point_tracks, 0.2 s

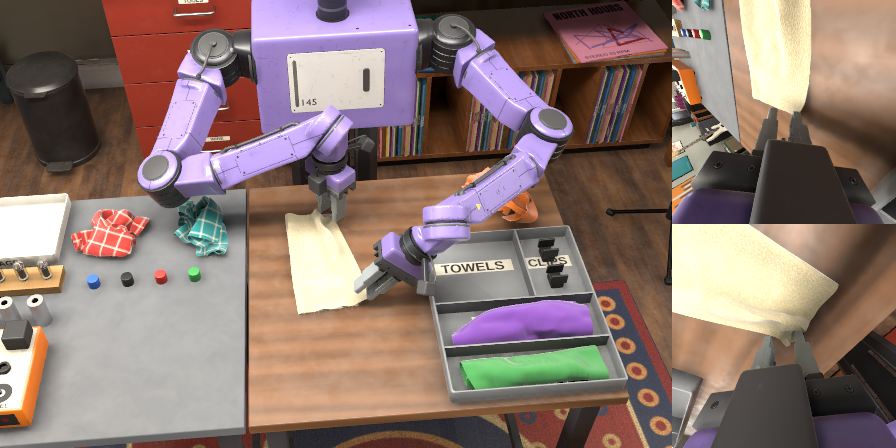R -9 -30 1610, 2 69 72, -72 -49 49, 30. L 56 118 1455, -64 57 52, 77 46 44, 20. Base. Camera 1177, -2 -69 -72
0: (328.9, 164.6, 1.524)
1: (339.2, 214.4, 1.598)
2: (321.7, 202.5, 1.623)
10: (409.9, 251.1, 1.393)
11: (373.4, 291.4, 1.464)
12: (357.0, 282.1, 1.446)
base: (0.000, 0.000, 0.000)

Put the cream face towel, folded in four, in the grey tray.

0: (328.1, 159.8, 1.515)
1: (338.5, 210.1, 1.589)
2: (320.9, 198.2, 1.614)
10: (415.5, 248.0, 1.386)
11: (378.6, 288.6, 1.458)
12: (362.0, 279.0, 1.440)
